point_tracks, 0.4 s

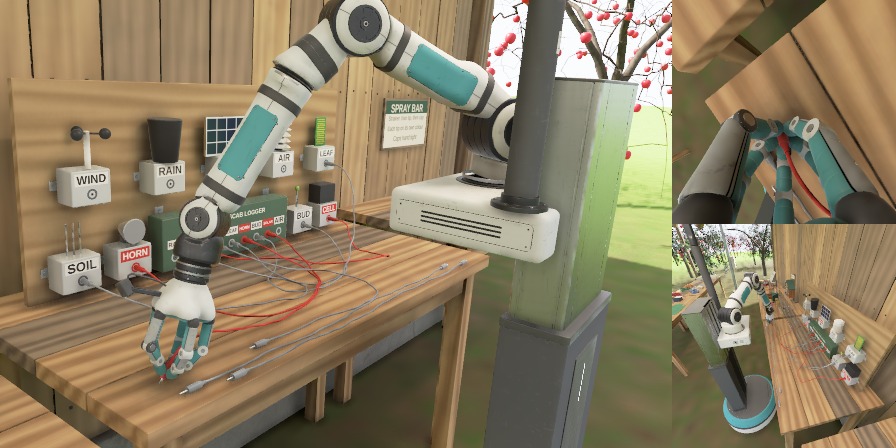R -276 238 965, -24 97 -1, 53 14 84, 6, tips 0 -15 142, 10 -3 146, 5 7 142, -6 8 142, -11 -2 146. Base. Camera 514, 6 -97 -25
0: (185.3, 296.4, 0.967)
1: (161.5, 367.6, 0.955)
2: (173.7, 366.6, 0.976)
3: (0.000, -0.015, 0.142)
4: (0.010, -0.003, 0.146)
5: (0.005, 0.007, 0.142)
6: (-0.006, 0.008, 0.142)
7: (-0.011, -0.002, 0.146)
base: (0.000, 0.000, 0.000)

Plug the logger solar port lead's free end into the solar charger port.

0: (186.2, 281.5, 0.961)
1: (160.1, 353.0, 0.945)
2: (176.8, 352.0, 0.975)
3: (0.000, 0.005, 0.129)
4: (-0.028, 0.009, 0.109)
5: (-0.013, -0.017, 0.116)
6: (0.012, -0.017, 0.117)
7: (0.026, 0.007, 0.111)
